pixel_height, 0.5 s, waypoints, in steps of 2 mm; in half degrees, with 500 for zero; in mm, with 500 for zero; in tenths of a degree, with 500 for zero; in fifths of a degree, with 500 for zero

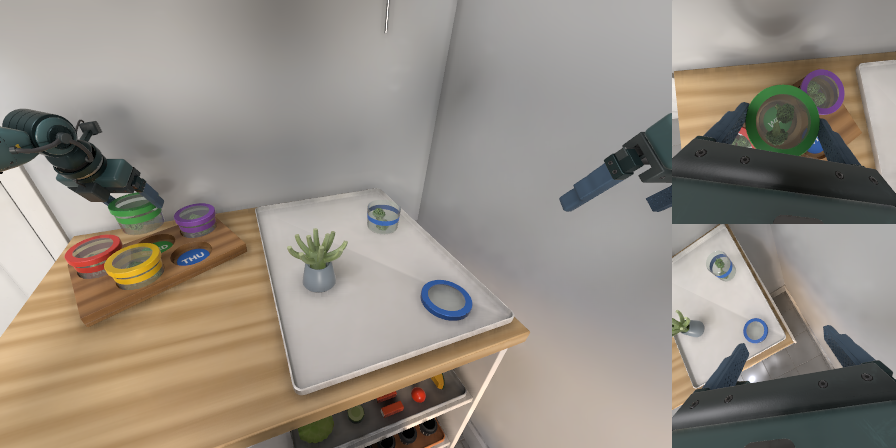R 349 168 313, -3 85 53, 100 2 3, 105. L -433 295 542, 2 85 53, 100 -1 -2, 93. Base. Head 12 33. Camera 1279, 0 54 84, 100 0 0

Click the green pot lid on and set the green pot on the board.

R616199555 L144221465500502501489 B500500500
